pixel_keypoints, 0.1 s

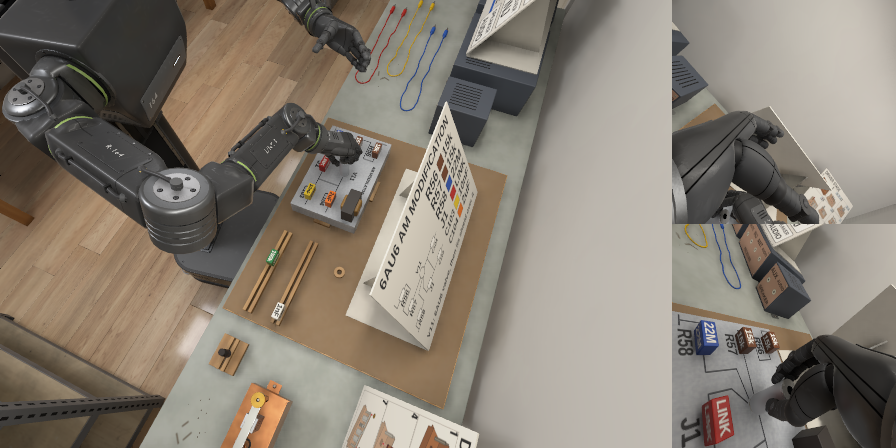R 20 -155 856, 16 45 88, 95 -32 0, 17, tips 12 21 104, 20 49 105, 5 54 105, -9 36 47, -18 35 43. L 11 -336 697, -6 85 -52, -98 -14 -11, 81, tips 13 10 103, 18 -89 104, 3 -89 105, -11 -90 102, -24 -88 86. Base. Camera 820, -2 -41 -91

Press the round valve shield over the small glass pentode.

R499354503503407503512402502t500510497i500498500m500493497r500500500l500500500 L508195500479238500529252500 B500500500
